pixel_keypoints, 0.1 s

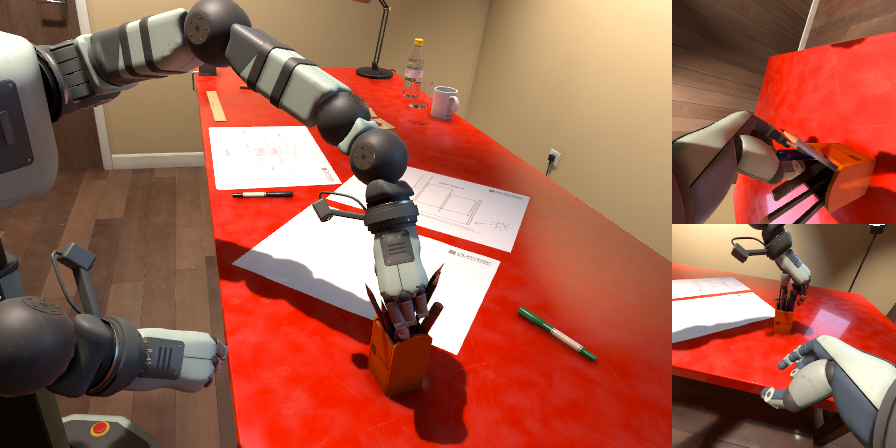R -156 145 545, -12 34 93, 99 8 10, 19, tips 13 17 104, 12 61 105, 6 36 62, -8 34 56. L 81 120 614, 22 82 53, -4 -54 84, 13, tips 12 -22 105, 13 -57 105, 5 -36 59, -8 -34 54. Camera 525, 7 -86 -50

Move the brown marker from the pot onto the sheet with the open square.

R338677500337694499377698500t500500500i500500500m500500499r500500499 L548527500562632497566655503t499501500i500500500m500501503r500500502
